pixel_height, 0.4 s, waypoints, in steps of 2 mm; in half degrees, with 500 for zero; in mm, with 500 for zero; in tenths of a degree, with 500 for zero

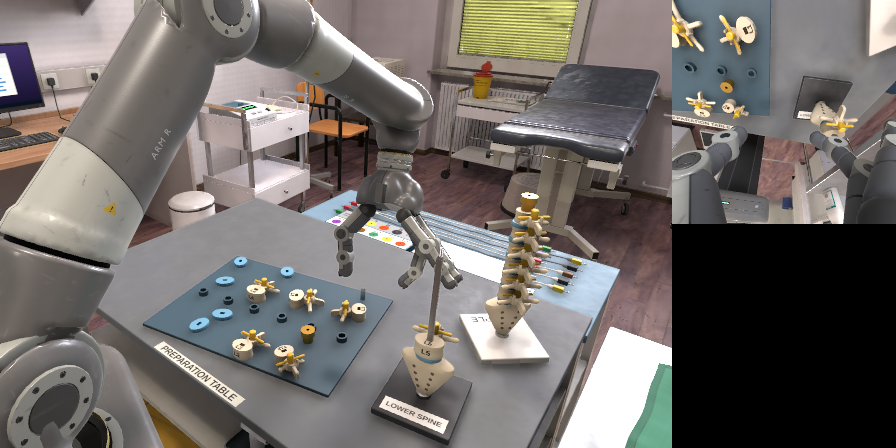R 80 431 708, -12 93 -34, 91 -4 -40, 84, tips 0 -62 176, 30 125 157, 0 45 176, -30 125 157. Base. Camera 1405, 0 43 90, 100 -1 0

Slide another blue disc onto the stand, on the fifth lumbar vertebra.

R338264484508492498475t500516497i500501500m500490485r500500500 B500500500
